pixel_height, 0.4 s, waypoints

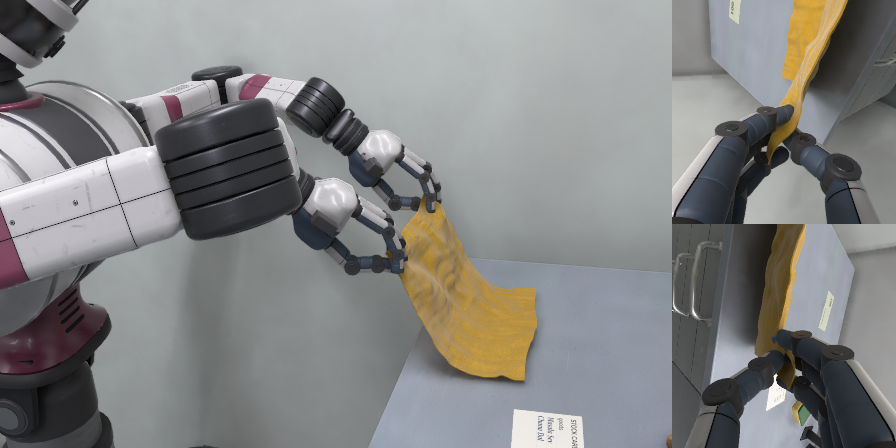R 50 382 864, 76 65 7, 64 -76 6, 0, tips 0 -9 146, 23 -1 146, 0 8 149, -23 -2 145. L 124 381 1081, 73 68 -6, -68 73 6, 0, tips 0 6 146, 23 2 146, 0 -11 148, -23 -1 146. Camera 540, -2 36 93, 100 6 0

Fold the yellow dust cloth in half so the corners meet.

R372196242500492493500t500509496i500500500m500491496r500500500 L412150240500495497501t500492496i500501500m500508497r500500501
